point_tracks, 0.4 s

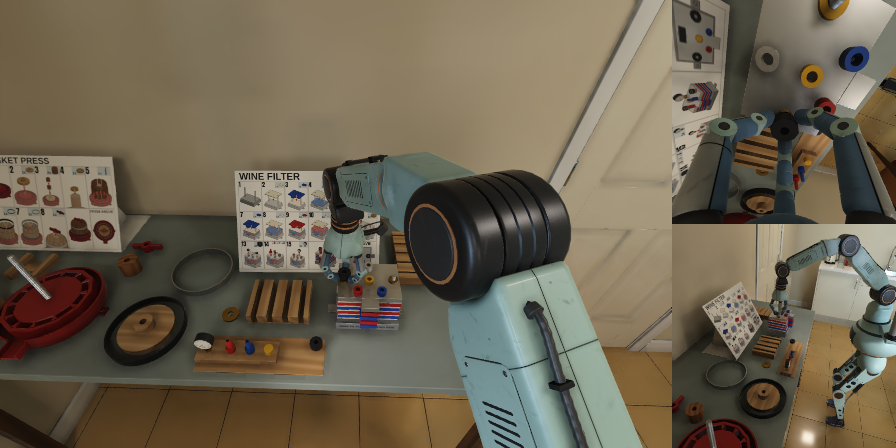R 19 118 753, 0 77 63, -21 62 -76, 26, tips 0 -21 147, 20 11 146, -17 11 146. Base. Head 1 40. Camera 1567, 0 -77 -64
0: (343.7, 234.7, 0.677)
1: (344.8, 265.0, 0.771)
2: (341.2, 279.2, 0.736)
3: (0.000, -0.021, 0.147)
4: (0.020, 0.011, 0.146)
5: (-0.017, 0.011, 0.146)
base: (0.000, 0.000, 0.000)
head: (0.025, 0.691)

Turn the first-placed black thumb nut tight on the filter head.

0: (343.7, 234.9, 0.677)
1: (348.4, 270.0, 0.758)
2: (337.1, 274.3, 0.748)
3: (0.000, -0.011, 0.143)
4: (0.008, 0.005, 0.141)
5: (-0.009, 0.004, 0.141)
head: (0.024, 0.691)
